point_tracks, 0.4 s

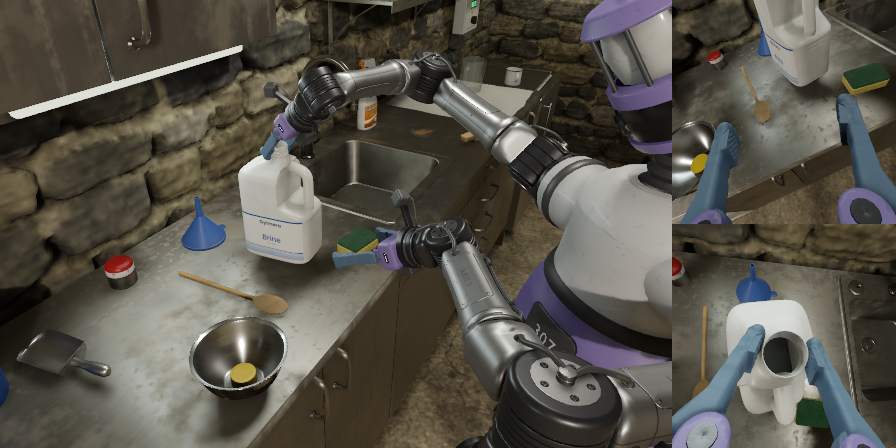R -128 -165 1054, -49 37 79, 69 -39 61, 40. L 47 43 893, -62 4 78, 71 -38 59, 100. Camera 715, -1 -85 -53
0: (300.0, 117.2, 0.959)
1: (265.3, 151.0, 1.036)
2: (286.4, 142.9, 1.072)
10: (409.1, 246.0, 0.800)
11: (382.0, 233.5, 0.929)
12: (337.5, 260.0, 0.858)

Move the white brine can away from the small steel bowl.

0: (294.1, 99.3, 1.045)
1: (266.8, 129.3, 1.133)
2: (284.8, 124.2, 1.160)
10: (409.8, 246.0, 0.799)
11: (382.5, 233.5, 0.928)
12: (338.0, 259.9, 0.857)
